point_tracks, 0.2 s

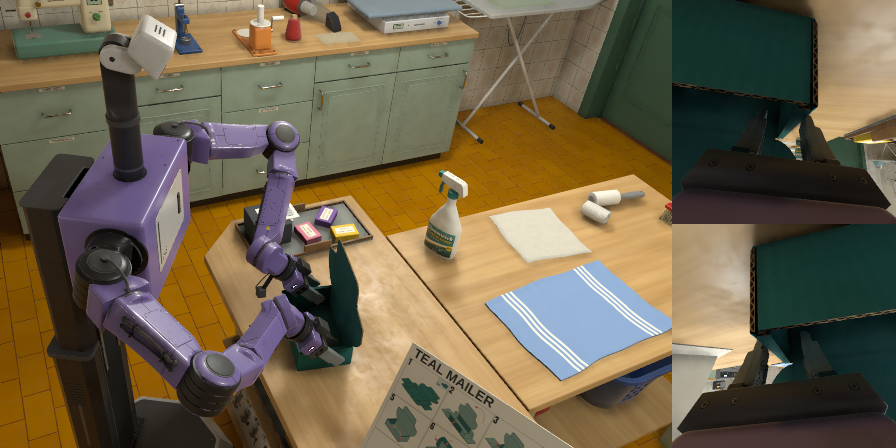R -4 310 1568, 60 52 61, -25 -60 76, 46. L -53 180 1724, 59 50 63, -24 -64 73, 46. Base. Camera 2111, 9 -78 -62
0: (302.5, 329.9, 1.495)
1: (337.0, 360.9, 1.543)
2: (330.2, 340.4, 1.593)
10: (286.4, 269.9, 1.648)
11: (312.4, 281.7, 1.748)
12: (317.8, 299.4, 1.699)
base: (0.000, 0.000, 0.000)

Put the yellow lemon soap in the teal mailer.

0: (309.4, 312.2, 1.451)
1: (336.5, 348.9, 1.506)
2: (328.3, 328.5, 1.555)
10: (293.2, 248.4, 1.622)
11: (312.5, 266.8, 1.725)
12: (316.9, 284.5, 1.676)
